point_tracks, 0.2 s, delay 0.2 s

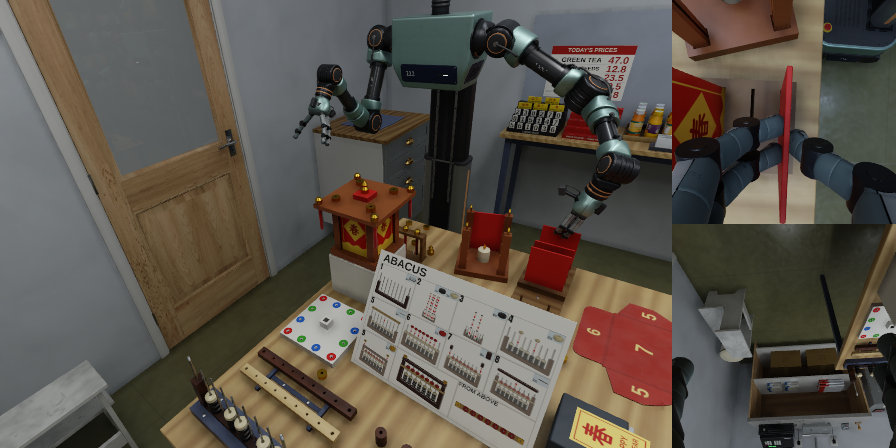R -92 -313 1343, -30 95 7, 76 28 -58, 126, tips 0 -75 146, 12 74 147, -12 74 147. L 679 23 1111, -19 71 68, 62 -45 64, 0, tips 0 9 145, 12 -6 146, -12 -7 146. Base. Camera 795, -8 -85 -52
0: (319.3, 104.6, 1.334)
1: (295.5, 134.0, 1.385)
2: (324.6, 139.9, 1.300)
3: (0.000, -0.075, 0.146)
4: (0.012, 0.074, 0.147)
5: (-0.012, 0.074, 0.147)
10: (587.4, 200.6, 1.029)
11: (561.9, 229.0, 1.117)
12: (560.4, 232.1, 1.104)
13: (0.000, 0.009, 0.145)
14: (0.012, -0.006, 0.146)
15: (-0.012, -0.007, 0.146)
base: (0.000, 0.000, 0.000)

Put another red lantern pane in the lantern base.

10: (582.1, 188.4, 1.017)
11: (557.0, 219.1, 1.102)
12: (556.3, 222.3, 1.088)
13: (0.000, -0.010, 0.134)
14: (0.012, 0.007, 0.139)
15: (-0.012, 0.010, 0.139)
